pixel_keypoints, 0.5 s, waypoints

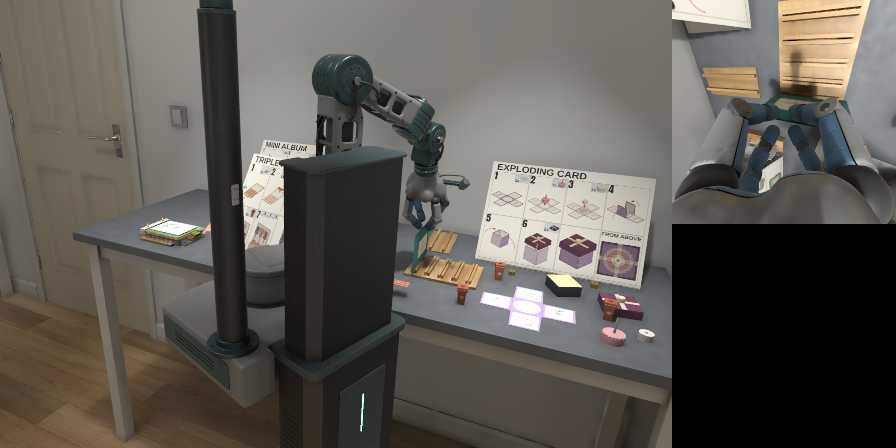R 245 -9 1306, 11 78 61, -93 31 -22, 24, tips 0 -21 158, 21 0 158, 0 21 158, -22 0 158. Base. Camera 557, 3 -94 -33

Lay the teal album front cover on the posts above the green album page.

R585454509591504508580510509t500500500i500500500m500501500r500500500 B500500500
